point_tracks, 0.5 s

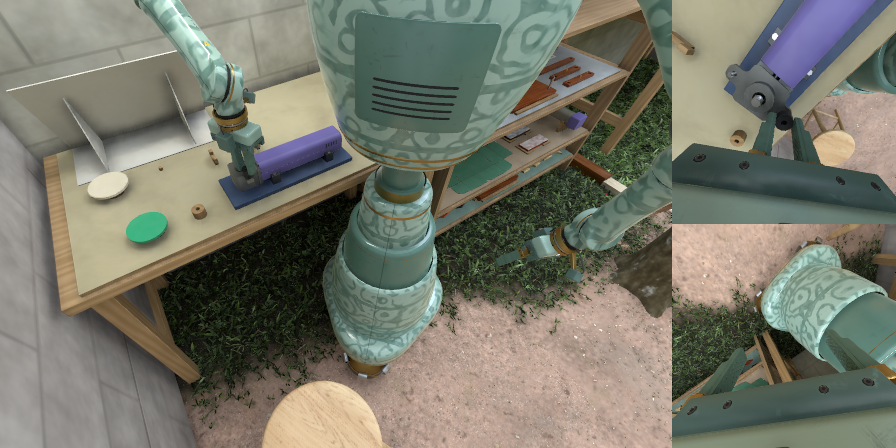R 486 94 906, -39 40 83, -90 4 -44, 110. L -214 -136 802, 2 63 77, 88 37 -32, 23. Base. Camera 1408, -1 -64 -77
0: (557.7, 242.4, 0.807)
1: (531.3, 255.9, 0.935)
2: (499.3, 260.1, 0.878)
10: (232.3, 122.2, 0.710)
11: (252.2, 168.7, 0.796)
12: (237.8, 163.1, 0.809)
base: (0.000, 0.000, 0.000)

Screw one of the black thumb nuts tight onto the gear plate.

0: (557.8, 242.4, 0.807)
1: (531.4, 255.9, 0.935)
2: (499.4, 260.2, 0.878)
10: (232.9, 122.5, 0.711)
11: (243.2, 170.9, 0.793)
12: (247.1, 161.0, 0.816)
